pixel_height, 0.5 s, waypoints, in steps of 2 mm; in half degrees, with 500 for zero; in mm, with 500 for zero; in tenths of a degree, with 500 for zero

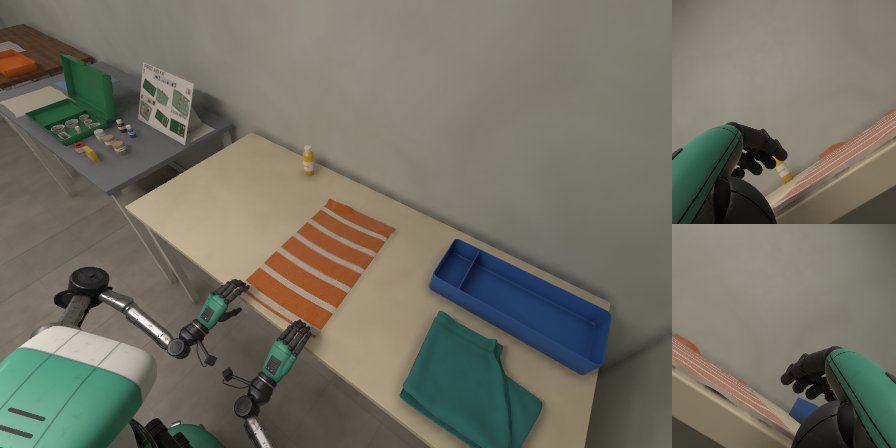R -109 946 409, 46 51 72, 28 -86 43, 80, tips 15 -1 125, 21 94 126, 4 94 125, -13 95 122, -28 95 106. L -296 948 536, 51 52 69, -31 86 -42, 80, tips 15 1 125, 21 -95 126, 4 -94 126, -13 -95 122, -27 -94 108. Base. Camera 1761, 1 74 68, 100 -1 0

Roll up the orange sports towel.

R299336393509500494501t500500500i500500500m500500500r500500500l500500501 L245299392510500493501t500500500i500500500m500500500r500500500l500498499
